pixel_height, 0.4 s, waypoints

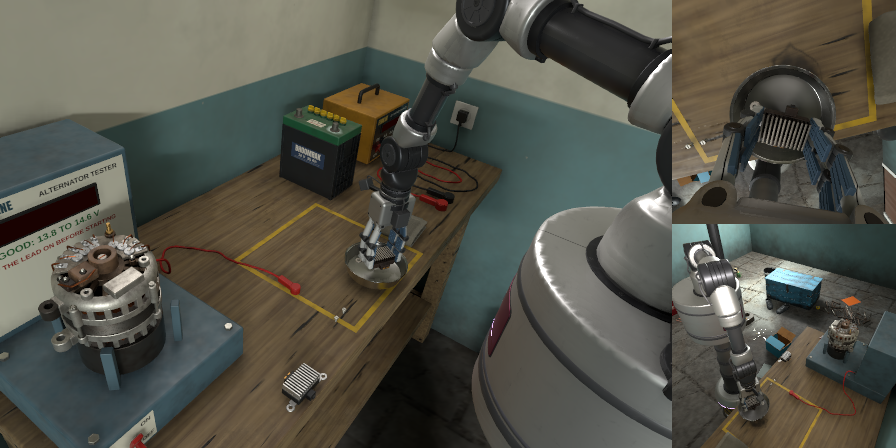R 185 654 827, 0 100 0, 89 0 46, 61. Camera 723, 7 58 81, 99 -12 0

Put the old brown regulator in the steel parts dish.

R377262040500500500478
